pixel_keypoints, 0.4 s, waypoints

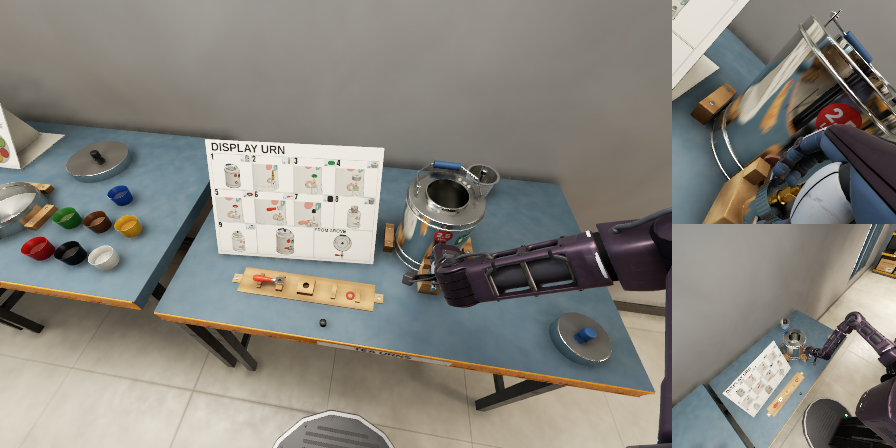R 226 105 661, 8 54 84, 27 -82 50, 38, tips 13 14 104, 20 64 105, 5 64 105, -9 34 51, -18 33 45. Base. Camera 676, 0 -63 -78

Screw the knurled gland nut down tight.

R618531495607579505589555492t499501500i499500500m500500500r500500503l500501504 B500500500
